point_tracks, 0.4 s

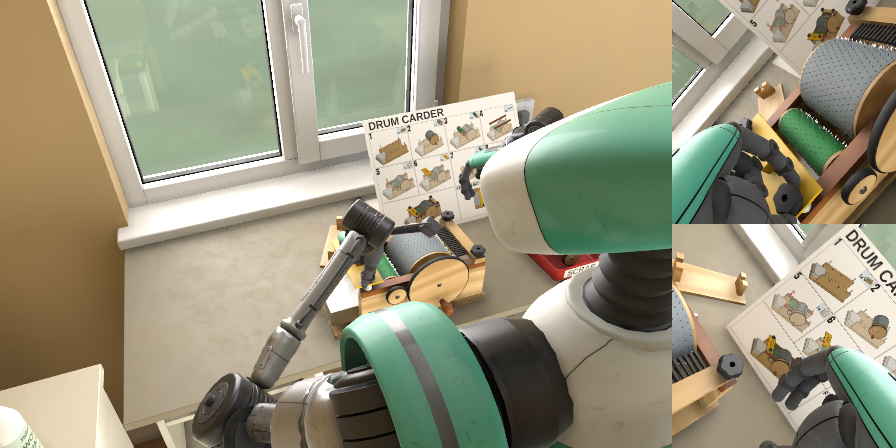R 317 -59 1135, 6 81 58, -69 -39 61, 36, tips 15 22 125, 24 72 125, 6 73 125, -10 40 66, -21 39 60. L 63 95 985, 2 81 59, 6 59 -81, 9, tips 6 -29 125, 24 -62 125, 7 -44 69, -10 -40 63, -22 -40 57. Base. Camera 1655, -5 -80 -59
0: (485.5, 146.9, 1.065)
1: (490.4, 200.5, 1.118)
2: (468.4, 191.5, 1.152)
3: (0.015, 0.022, 0.125)
4: (0.024, 0.072, 0.125)
5: (0.006, 0.073, 0.125)
6: (-0.010, 0.040, 0.066)
7: (-0.021, 0.039, 0.060)
10: (369.0, 222.0, 0.915)
11: (368.7, 278.0, 0.974)
12: (367.1, 268.1, 0.997)
13: (0.006, -0.029, 0.125)
14: (0.024, -0.062, 0.125)
15: (0.007, -0.044, 0.069)
16: (-0.010, -0.040, 0.063)
17: (-0.022, -0.040, 0.057)
base: (0.000, 0.000, 0.000)

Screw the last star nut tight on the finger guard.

0: (485.3, 147.0, 1.066)
1: (490.3, 200.7, 1.118)
2: (468.2, 191.6, 1.152)
5: (0.007, 0.073, 0.125)
10: (368.7, 221.9, 0.915)
11: (368.3, 277.0, 0.977)
12: (366.9, 268.9, 0.995)
13: (-0.003, -0.033, 0.125)
14: (0.031, -0.060, 0.126)
17: (-0.021, -0.040, 0.056)
